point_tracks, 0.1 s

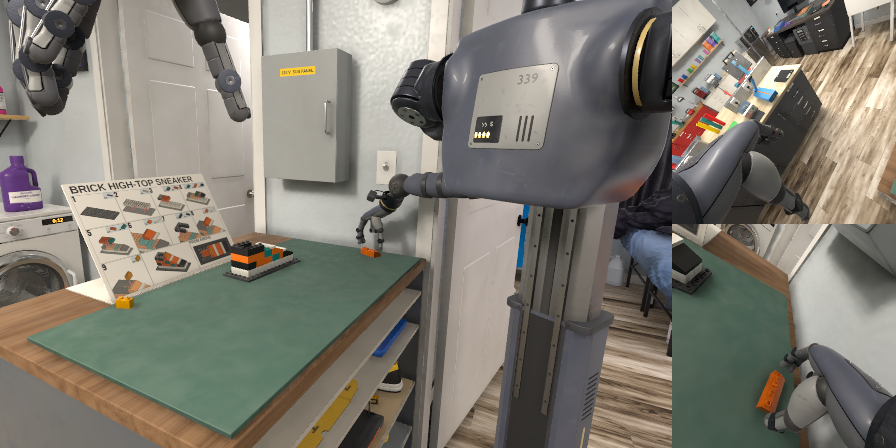R 113 60 1253, -2 98 20, -62 -17 76, 71, tips 14 4 125, 24 90 126, 7 90 125, -10 40 66, -21 39 60. L -125 -85 263, -2 98 21, 84 -10 54, 96, tips 15 12 123, 21 -106 124, 4 -106 125, -13 -107 122, -28 -104 102. Base. Camera 371, 2 -98 -21
0: (371.0, 205.3, 1.229)
1: (379.5, 244.4, 1.218)
2: (360.2, 238.6, 1.288)
3: (0.014, 0.004, 0.125)
4: (0.024, 0.090, 0.126)
5: (0.007, 0.090, 0.125)
6: (-0.010, 0.040, 0.066)
7: (-0.021, 0.039, 0.060)
10: (137.4, -102.0, 0.238)
11: (235.7, 104.8, 0.294)
12: (49.0, 92.3, 0.232)
13: (0.015, 0.012, 0.123)
14: (0.021, -0.106, 0.124)
15: (0.004, -0.106, 0.125)
16: (-0.013, -0.107, 0.122)
17: (-0.028, -0.104, 0.102)
base: (0.000, 0.000, 0.000)

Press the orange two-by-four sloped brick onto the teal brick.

0: (370.1, 210.7, 1.233)
1: (378.8, 249.7, 1.223)
2: (359.5, 243.6, 1.293)
3: (0.015, 0.003, 0.125)
10: (137.2, -101.8, 0.238)
11: (235.4, 104.8, 0.294)
12: (48.9, 92.3, 0.232)
